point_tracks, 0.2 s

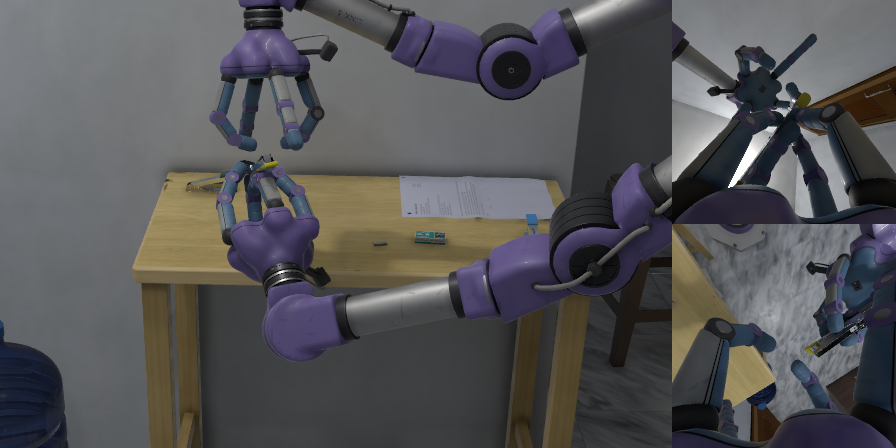R -102 -114 1711, 4 99 12, -95 7 -32, 37, tips 0 -28 162, 144 0 159, 0 28 163, -146 0 158. L -118 -74 1622, -25 -79 56, -16 60 78, 0, tips 0 25 179, 15 0 180, -1 15 155, -17 1 181. Camera 853, 2 -91 -41
0: (264.5, 68.9, 1.697)
1: (285.7, 147.1, 1.720)
2: (250.0, 149.0, 1.702)
3: (0.000, -0.028, 0.162)
4: (0.144, 0.000, 0.159)
5: (0.000, 0.028, 0.163)
6: (-0.146, 0.000, 0.158)
10: (271.6, 238.2, 1.555)
11: (252.5, 176.5, 1.630)
12: (254.0, 167.7, 1.614)
13: (0.000, 0.025, 0.179)
14: (0.015, 0.000, 0.180)
15: (-0.001, 0.015, 0.155)
16: (-0.017, 0.001, 0.181)

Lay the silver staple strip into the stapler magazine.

0: (278.7, 76.0, 1.741)
1: (297.9, 151.8, 1.771)
2: (263.3, 153.8, 1.754)
3: (0.000, -0.029, 0.162)
4: (0.146, 0.000, 0.157)
10: (271.7, 238.0, 1.555)
11: (252.5, 176.3, 1.630)
12: (254.0, 167.5, 1.614)
13: (0.000, 0.024, 0.179)
14: (0.009, 0.001, 0.177)
16: (-0.011, 0.000, 0.178)
